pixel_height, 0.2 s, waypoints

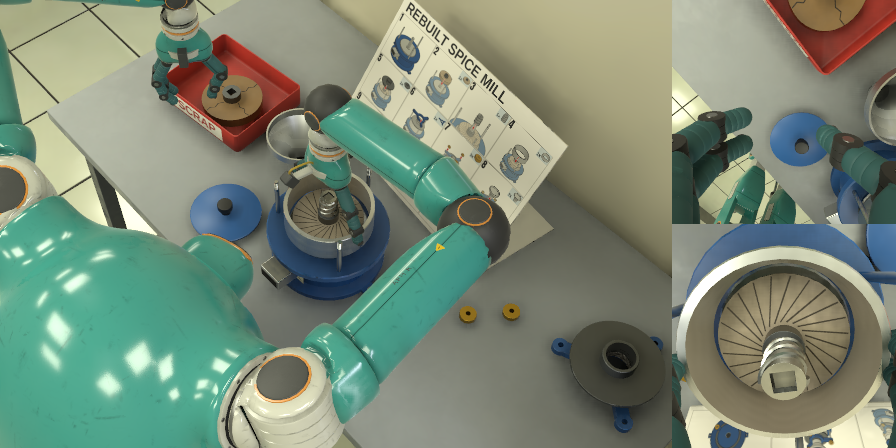R 0 1239 900, 0 100 -1, -58 0 82, 126, tips 0 -82 141, 12 81 143, -12 81 143. L -236 1179 1095, 0 100 1, 100 0 7, 49, tips 0 34 145, 12 -32 147, -12 -32 146. Base. Camera 1382, 1 82 57, 100 -1 0

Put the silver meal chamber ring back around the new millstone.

R327206139t500523508i500483507m500484506 L191091203500500500501t500500500i500500499m500500500 B500500500
